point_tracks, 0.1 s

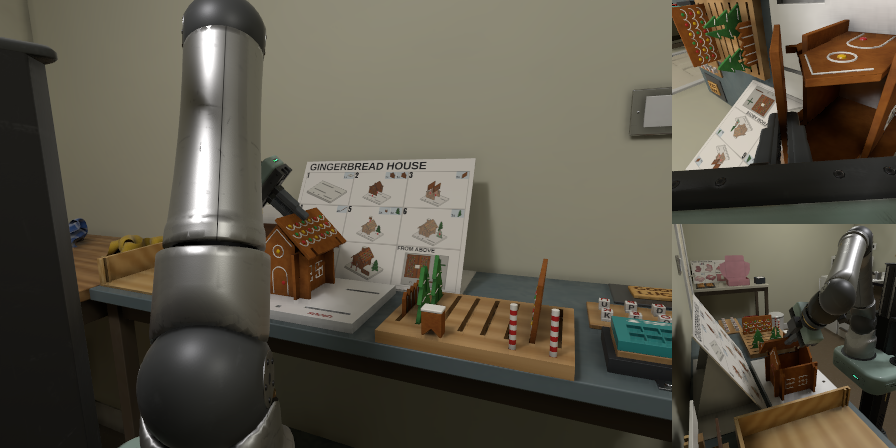R -72 -14 849, 74 68 -1, -60 66 45, 6. Base. Camera 299, -4 -98 -18
0: (254.4, 175.4, 0.851)
1: (302.5, 211.7, 0.844)
2: (295.1, 220.5, 0.855)
base: (0.000, 0.000, 0.000)

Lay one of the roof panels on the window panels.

0: (252.7, 177.5, 0.853)
1: (300.4, 214.1, 0.847)
2: (293.7, 222.0, 0.857)
